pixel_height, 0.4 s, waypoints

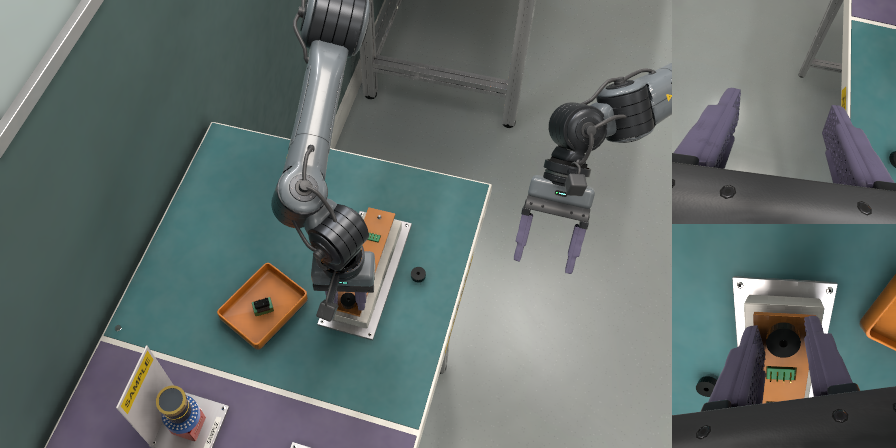R -77 1233 620, 0 100 0, -100 0 8, 35. L 236 1153 638, -24 66 -71, -95 0 32, 68. Base. Camera 1302, -7 85 53, 100 8 0

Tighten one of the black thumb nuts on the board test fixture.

R347298069500494500479 L543257150 B500500500
